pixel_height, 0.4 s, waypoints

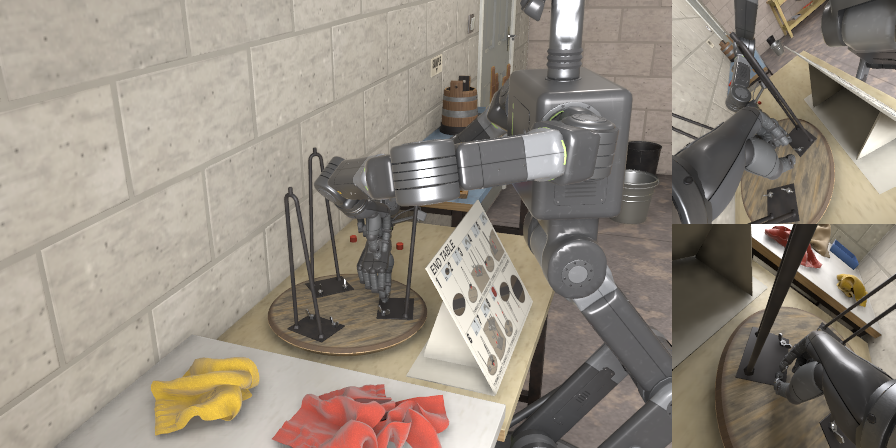R 90 773 1472, 13 99 -5, -37 0 -93, 9, tips 12 29 124, 15 63 125, 6 44 74, -10 41 66, -22 39 60. L 70 584 1314, 11 99 2, -47 7 -88, 7, tips 15 -31 124, 16 -63 125, 6 -43 74, -10 -40 66, -21 -40 60. Base. Camera 818, -2 37 93, 100 4 0

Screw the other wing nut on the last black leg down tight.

R385294045499529500491t509505499i499501500m500500500r500500500l500500500 L380249234500500500500t500501500i500500500m500500500r500500500l500500500 B500500500
